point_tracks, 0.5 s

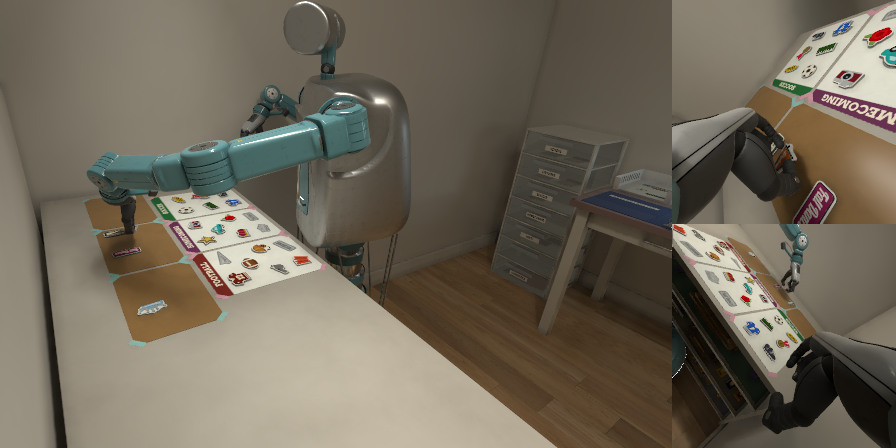R -315 -273 1519, -7 91 41, -63 28 -73, 28, tips 16 17 106, 16 77 108, 6 43 74. L -544 17 1074, -7 91 41, 37 41 -83, 12, tips 18 -28 107, 17 -66 107, 6 -45 63. Base. Camera 535, 7 -91 -41
0: (250.5, 117.9, 1.470)
1: (255.9, 149.4, 1.536)
2: (246.0, 151.3, 1.502)
3: (0.016, 0.017, 0.106)
4: (0.016, 0.077, 0.108)
5: (0.006, 0.043, 0.074)
10: (123.7, 186.8, 1.025)
11: (129.8, 232.1, 1.061)
12: (130.3, 227.0, 1.087)
13: (0.018, -0.028, 0.107)
14: (0.017, -0.066, 0.107)
15: (0.006, -0.045, 0.063)
base: (0.000, 0.000, 0.000)

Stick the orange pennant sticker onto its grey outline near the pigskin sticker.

0: (250.5, 117.8, 1.470)
1: (255.9, 149.4, 1.536)
2: (246.0, 151.3, 1.501)
10: (165.1, 187.4, 0.992)
11: (167.5, 233.0, 1.033)
12: (172.1, 229.8, 1.051)
13: (0.018, -0.040, 0.102)
14: (0.019, -0.055, 0.103)
